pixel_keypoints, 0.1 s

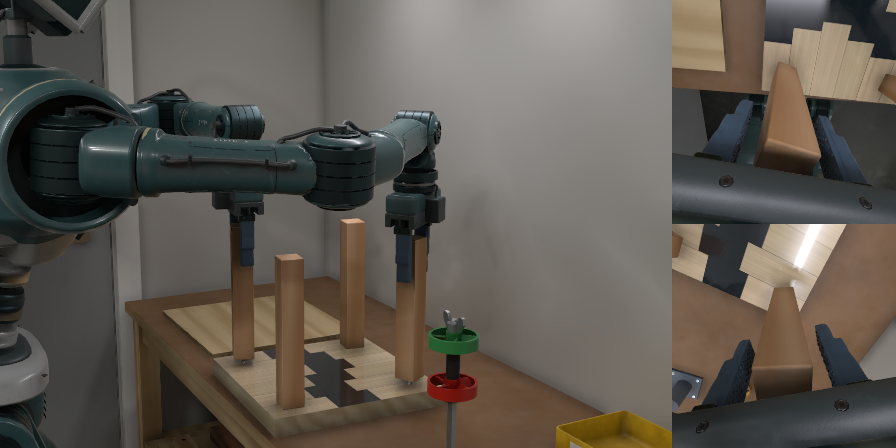R 116 69 1391, -1 98 20, 44 -17 88, 58. L -152 48 1485, -1 98 19, 32 19 -93, 58. Base. Camera 549, 0 -98 -20

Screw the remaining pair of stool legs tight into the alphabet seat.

R577449500578576497572557503 L405434500421549507391537493 B500500500
